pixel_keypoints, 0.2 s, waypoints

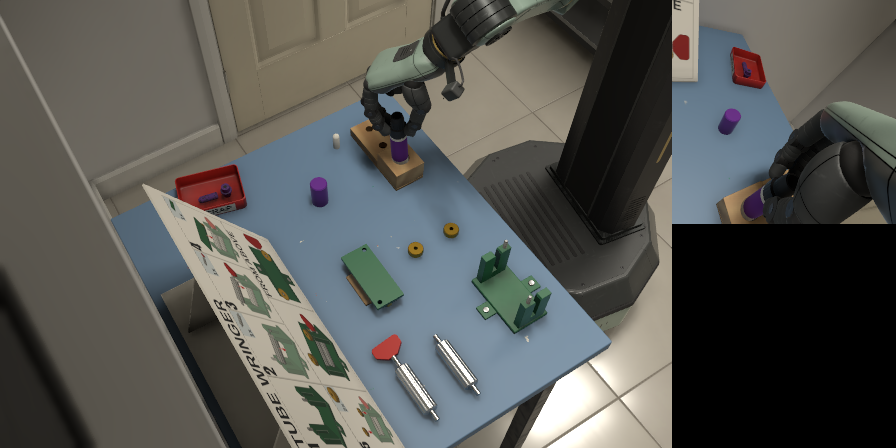R 98 -161 1203, 10 59 80, -92 -25 29, 19, tips 20 34 148, 31 72 150, 8 73 149, -13 52 67. Base. Camera 1036, -4 -56 -83

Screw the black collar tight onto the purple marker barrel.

R560263502567352502555342501t502525492i498490497m500491496r500500500 B500500500
